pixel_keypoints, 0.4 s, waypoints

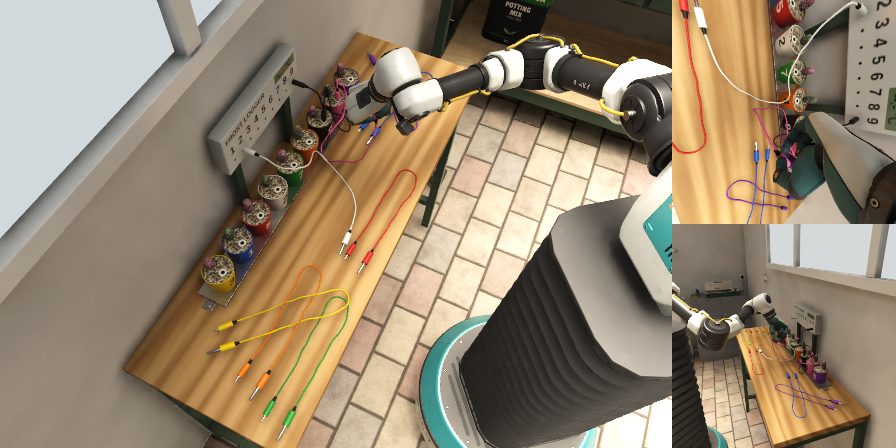R 86 -243 1198, 31 1 95, -92 27 30, 2, tips 18 33 108, 19 53 110, 7 45 62, -10 44 56, -22 42 51. Base. Camera 1064, -1 -51 -86

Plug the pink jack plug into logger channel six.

R514330458519343470514349465t502522485i505478482m500500500r500499499l501499500 B500500500
